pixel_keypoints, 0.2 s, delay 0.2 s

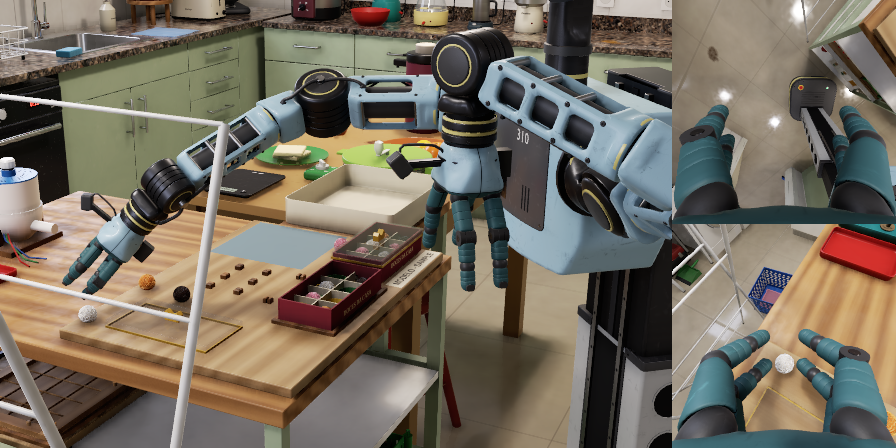R -420 92 1592, -69 69 22, -3 -33 94, 29, tips 18 -22 131, 19 23 131, -19 22 131, -19 -22 131. L 144 36 1093, 0 94 33, -23 -32 92, 112, tips 19 66 131, 19 -66 131, -19 -66 131, -19 66 131. Base. Camera 708, 0 -94 -33

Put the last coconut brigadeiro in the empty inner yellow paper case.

R291510501241593499247575502i500500500 L631393500 B500500500
